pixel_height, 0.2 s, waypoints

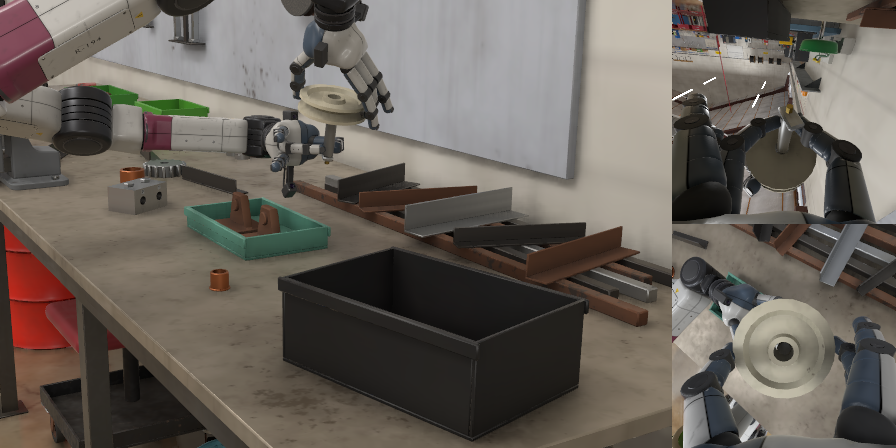R -1 194 1533, 0 86 51, 91 21 -35, 102, tips 0 -61 145, 23 82 144, 0 59 147, -23 77 145. L -17 275 1556, 50 -6 -86, 87 1 50, 11, tips 0 19 144, 23 -89 140, 0 -10 145, -23 -82 144. Camera 470, 0 25 97, 100 -1 0

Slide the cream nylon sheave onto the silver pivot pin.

R331110257500500500485t500530500i500500500m500453495 L323147195500500500490t500479491i500499500m500536475r500500500
